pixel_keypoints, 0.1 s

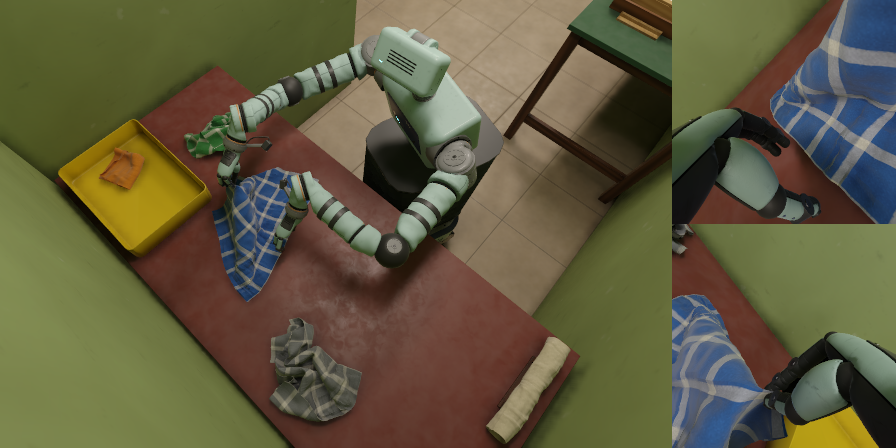R -304 -114 1146, -10 52 85, -52 70 -49, 0, tips 13 32 104, 18 39 105, 4 36 103. L -150 42 1195, -1 40 92, 53 -77 35, 56, tips 13 -5 104, 18 -73 105, 3 -74 105. Base. Camera 1178, 1 -40 -91

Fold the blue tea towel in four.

R386398503394435503390441504t505532480i495476485m501491494 L438491516451497516437532513t500500500i500500500m500500500 B500500500
